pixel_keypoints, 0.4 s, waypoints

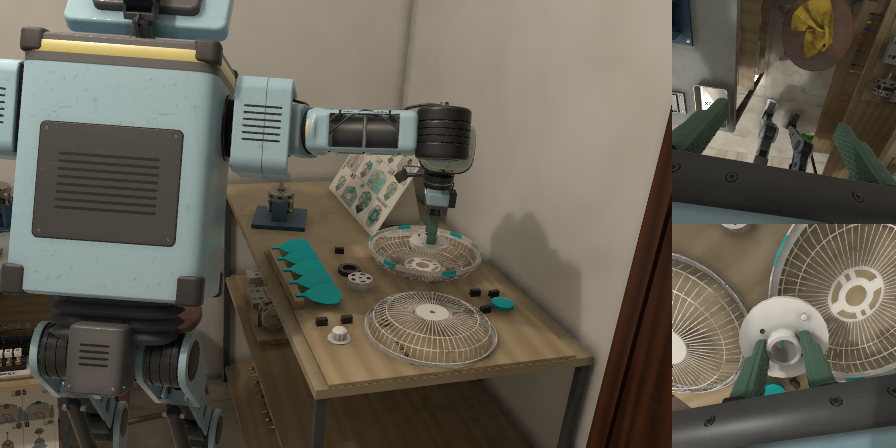R 218 27 1607, -8 92 37, 6 -37 93, 33. L -600 -206 1770, -7 93 37, 97 -3 24, 110. Base. Camera 754, 7 -93 -37

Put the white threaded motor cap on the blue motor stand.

R553404549549476557547472538 L262308500 B500500500
